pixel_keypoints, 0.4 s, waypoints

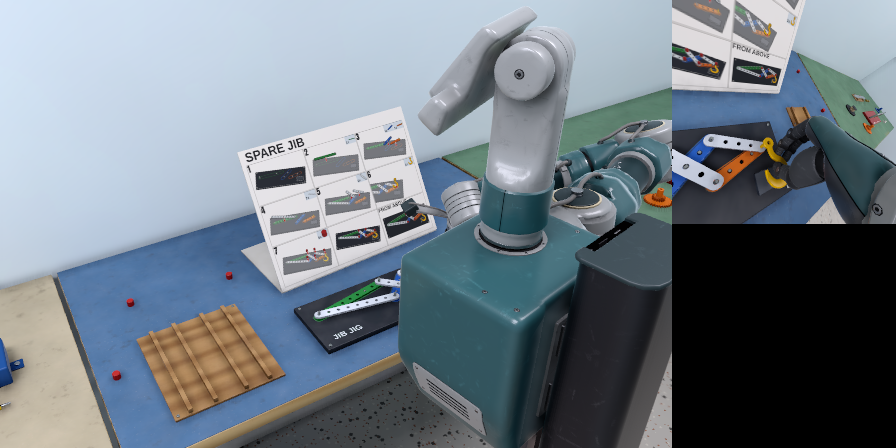R 243 78 1313, 2 85 53, 25 -52 82, 6, tips 15 36 124, 24 57 125, 7 56 125, -10 42 58, -22 41 53. Base. Camera 1615, -2 -85 -53

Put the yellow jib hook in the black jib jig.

R621481501615560503616551499t500506498i499498499m500496498r500498501l501499501 B500499499
